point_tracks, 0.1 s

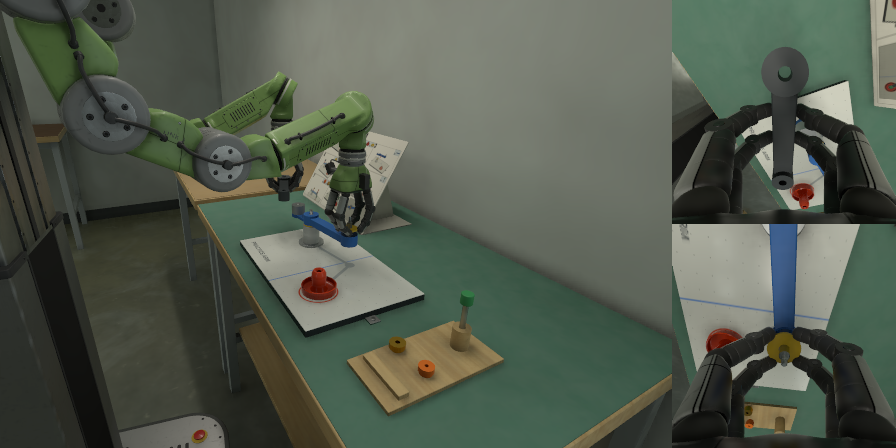R 31 6 894, -2 93 37, 79 -21 58, 18, tips 19 -16 146, 18 17 146, -18 17 146, -18 -17 146. L -146 -108 1085, -2 93 37, 99 -3 11, 19, tips 18 17 146, 18 -18 146, -18 -18 146, -18 18 146. Base. Camera 461, 2 -93 -38
0: (350.4, 175.4, 0.850)
1: (342.2, 227.6, 0.884)
2: (354.6, 224.0, 0.905)
3: (0.019, -0.016, 0.146)
4: (0.018, 0.017, 0.146)
5: (-0.018, 0.017, 0.146)
6: (-0.018, -0.017, 0.146)
10: (281.7, 141.8, 1.040)
11: (290.1, 184.6, 1.087)
12: (276.0, 184.8, 1.082)
13: (0.018, 0.017, 0.146)
14: (0.018, -0.018, 0.146)
15: (-0.018, -0.018, 0.146)
16: (-0.018, 0.018, 0.146)
base: (0.000, 0.000, 0.000)

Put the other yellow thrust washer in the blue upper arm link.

0: (350.1, 177.4, 0.851)
1: (341.9, 229.3, 0.885)
2: (354.7, 225.6, 0.908)
3: (0.019, -0.018, 0.146)
4: (0.018, 0.018, 0.146)
5: (-0.018, 0.018, 0.146)
6: (-0.018, -0.018, 0.146)
10: (281.6, 141.7, 1.040)
11: (287.4, 184.5, 1.086)
12: (278.6, 184.7, 1.083)
13: (0.018, -0.008, 0.132)
14: (0.018, 0.018, 0.125)
15: (-0.018, 0.018, 0.125)
16: (-0.018, -0.018, 0.125)
